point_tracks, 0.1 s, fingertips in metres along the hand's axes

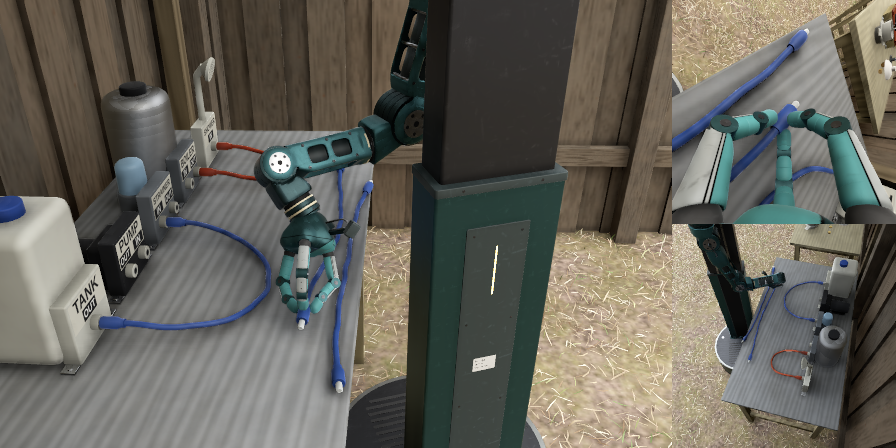R -53 134 1069, -5 95 -30, -90 -17 -40, 16, tips 0 -18 151, 12 7 150, -15 8 151. Base. Camera 686, -3 -87 -49
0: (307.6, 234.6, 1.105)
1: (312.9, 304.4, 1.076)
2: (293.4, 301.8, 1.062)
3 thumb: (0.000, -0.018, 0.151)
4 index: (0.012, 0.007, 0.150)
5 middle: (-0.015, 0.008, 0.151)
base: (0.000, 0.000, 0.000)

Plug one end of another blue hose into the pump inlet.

0: (306.2, 224.0, 1.097)
1: (306.0, 293.5, 1.065)
2: (294.8, 291.8, 1.058)
3 thumb: (0.000, -0.013, 0.149)
4 index: (0.012, 0.006, 0.150)
5 middle: (-0.009, 0.001, 0.147)
